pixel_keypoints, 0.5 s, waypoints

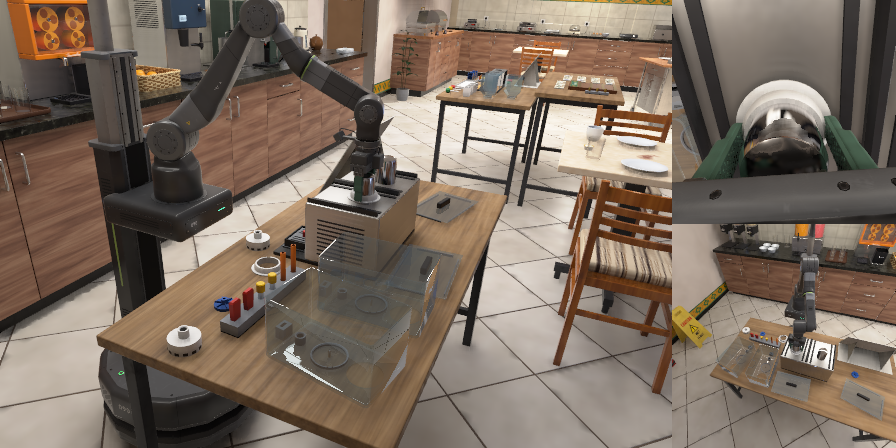R 78 -88 1395, -4 91 41, 43 -36 83, 74. Base. Camera 714, 4 -91 -42

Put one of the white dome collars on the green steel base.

R530395503519466499534448507 B500500500
